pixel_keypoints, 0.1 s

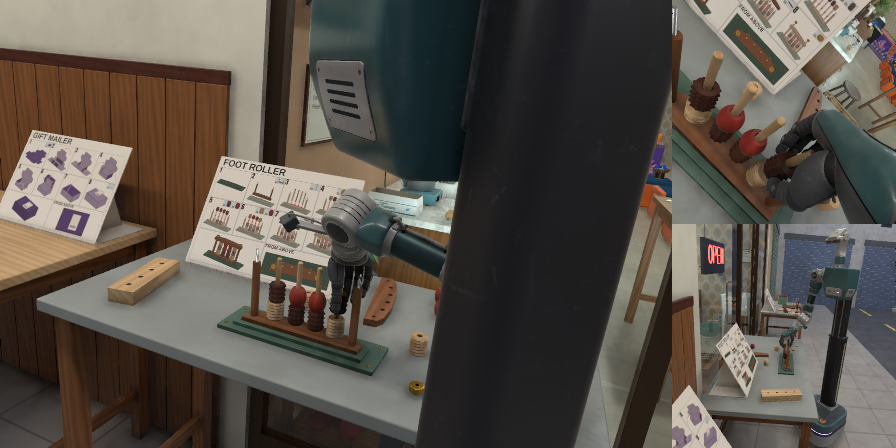R 4 143 949, -10 95 30, 15 -29 95, 28, tips 15 25 124, 21 68 125, 4 68 126, -13 62 122, -28 64 109. Base. Camera 504, 9 -96 -28

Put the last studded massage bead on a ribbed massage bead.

R507536505499630513502618498t501508498i500495499m500497499r500500500 B500500500
